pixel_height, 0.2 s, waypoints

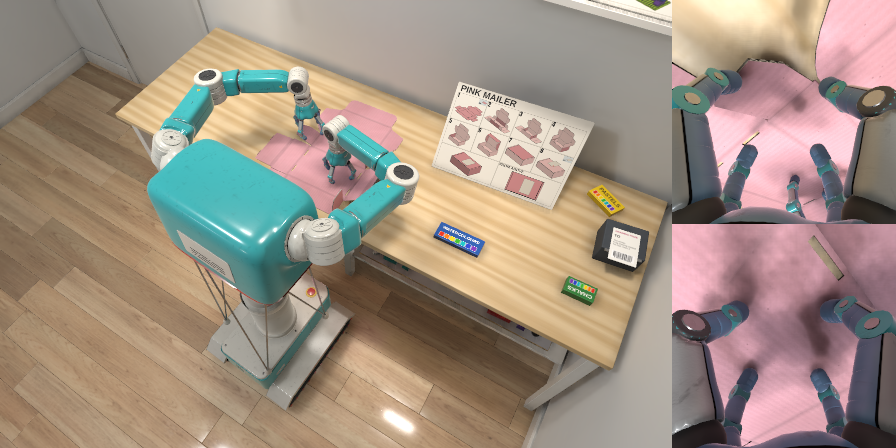R -54 1307 1040, 0 100 0, -52 -1 -85, 75, tips 0 -44 123, 45 0 123, 0 44 123, -44 0 123. L -155 1270 1215, 11 99 -7, 51 0 86, 75, tips 0 44 123, 51 0 123, 0 -44 123, -44 0 124. Base. Camera 1322, -4 84 53, 100 5 0

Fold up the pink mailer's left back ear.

R339174002500500500501t500500500i496500501m500500500r497500501 L313127065499500498501t500500500i481500498m500500501r500500500 B500500500
